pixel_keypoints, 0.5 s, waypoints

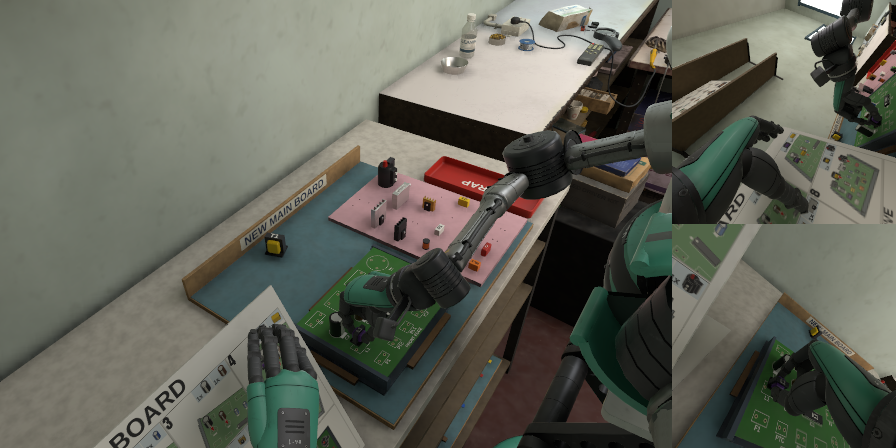R 39 177 864, -5 74 67, -78 -45 43, 4, tips 18 33 124, 19 60 125, 6 45 63, -10 43 56, -22 42 50. L -72 193 630, -37 2 93, -15 98 -8, 96, tips 15 12 123, 21 -106 124, 4 -106 125, -13 -107 122, -28 -104 102. Base. Camera 765, -3 -78 -63

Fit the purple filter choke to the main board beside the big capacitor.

R527591506528665508519657506t502520492i501481492r500499500l501499501 L472784500 B500500500
